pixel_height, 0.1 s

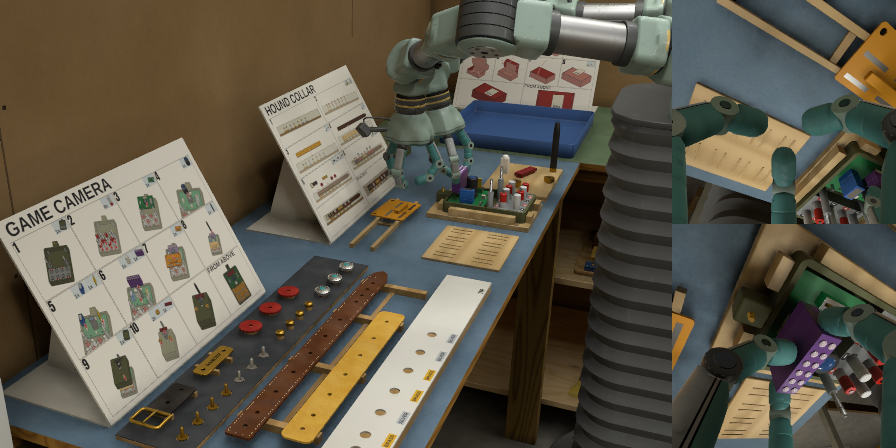R 250 584 1693, 25 96 -11, 87 -27 -40, 36, tips 0 2 142, 34 15 146, -35 16 146. L 138 551 1530, 0 100 0, -58 0 81, 27, tips 0 22 133, 18 -10 132, -18 -11 133. Base. Camera 663, 0 38 92, 100 0 0

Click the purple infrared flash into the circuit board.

R452175074500500500485t500509493i469492489m531492489 L407184112500500500501t500500501i500500499m500500500 B500500500
